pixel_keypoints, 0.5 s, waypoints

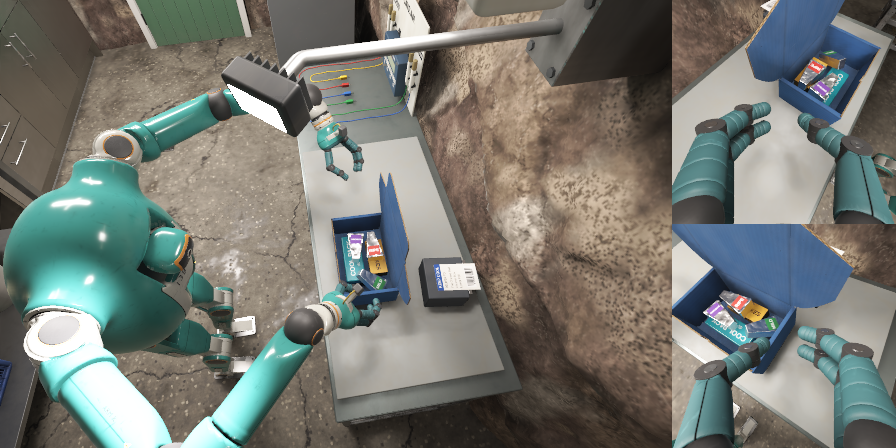R 70 177 846, 55 -6 83, 65 65 -38, 30, tips 0 -24 145, 12 23 147, -12 23 146. L 43 -156 1039, 50 81 30, -75 58 -32, 29, tips 0 24 146, 12 -22 146, -12 -22 146. Base. Camera 1005, -3 -51 -86

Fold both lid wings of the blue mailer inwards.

R566683430562629446586643452t500500500i500500500m500500500 L520353504532416494547402495t500501500i500500500m500500500 B500500500
